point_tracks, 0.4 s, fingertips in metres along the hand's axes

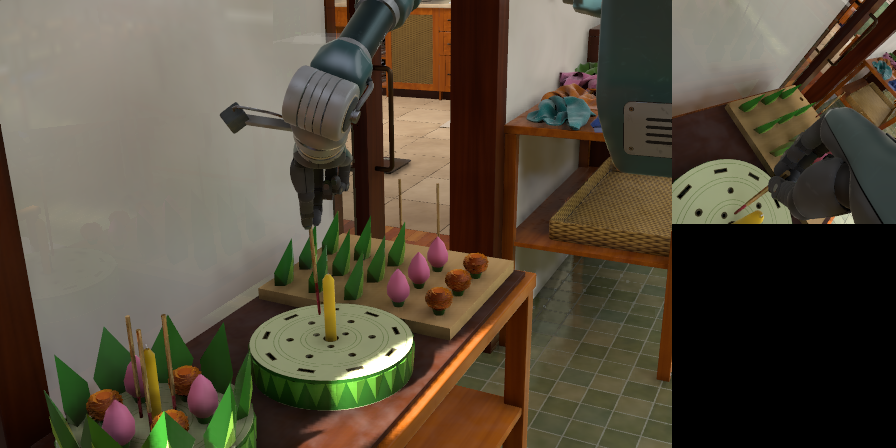R -38 -8 1116, -3 90 44, 0 -44 90, 0, tips 16 42 123, 16 59 126, 4 52 124, -10 40 66, -21 39 59. Base. Camera 601, -4 -94 -34
0: (308.2, 132.8, 1.063)
1: (306.8, 220.2, 1.107)
2: (307.2, 213.7, 1.125)
3 thumb: (0.016, 0.042, 0.123)
4 index: (0.016, 0.059, 0.126)
5 middle: (0.004, 0.052, 0.124)
6 ring: (-0.010, 0.040, 0.066)
7 little: (-0.021, 0.039, 0.059)
base: (0.000, 0.000, 0.000)

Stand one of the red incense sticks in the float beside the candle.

0: (314.7, 146.5, 1.070)
1: (309.0, 232.5, 1.114)
2: (309.4, 225.9, 1.132)
3 thumb: (0.017, 0.044, 0.122)
4 index: (0.016, 0.058, 0.125)
5 middle: (0.004, 0.052, 0.123)
